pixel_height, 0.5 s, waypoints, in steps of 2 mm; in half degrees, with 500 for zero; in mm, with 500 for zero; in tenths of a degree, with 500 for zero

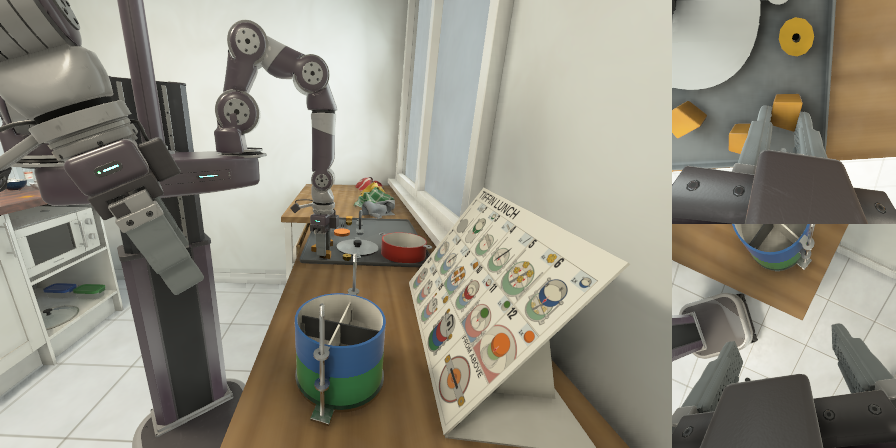R -168 131 294, 30 93 20, 54 0 -84, 94. L -35 360 873, 0 100 0, -32 0 -95, 26. Base. Camera 1250, 0 30 95, 100 -1 0

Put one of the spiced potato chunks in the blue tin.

R176256559500500500500 L323238476500527499497 B500500500
